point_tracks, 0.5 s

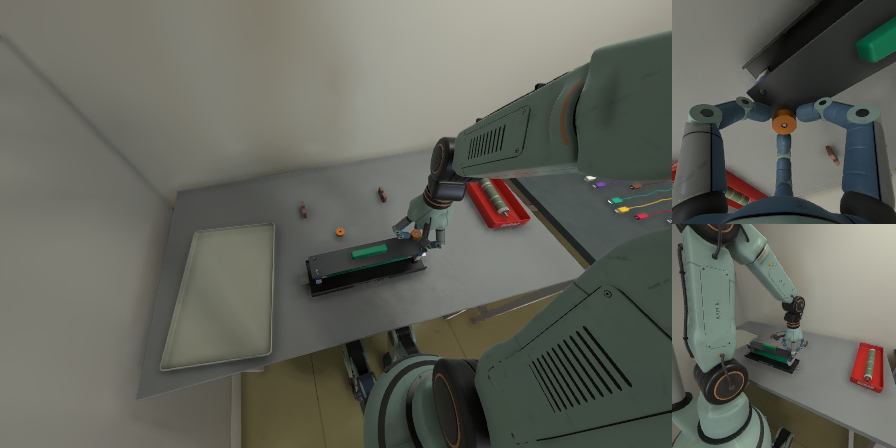R 209 31 591, -1 56 83, -62 -66 44, 31, tips 0 -24 133, 20 12 133, -20 12 132. Base. Head -14 56. Camera 591, 0 -56 -83
0: (430.5, 206.8, 0.491)
1: (421.8, 241.6, 0.579)
2: (406.8, 228.5, 0.602)
3: (0.000, -0.024, 0.133)
4: (0.020, 0.012, 0.133)
5: (-0.020, 0.012, 0.132)
base: (0.000, 0.000, 0.000)
head: (-0.245, 0.978)

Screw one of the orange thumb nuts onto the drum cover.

0: (430.5, 207.0, 0.491)
1: (423.1, 233.3, 0.594)
2: (404.9, 236.6, 0.588)
4: (0.020, 0.011, 0.132)
5: (-0.021, 0.012, 0.133)
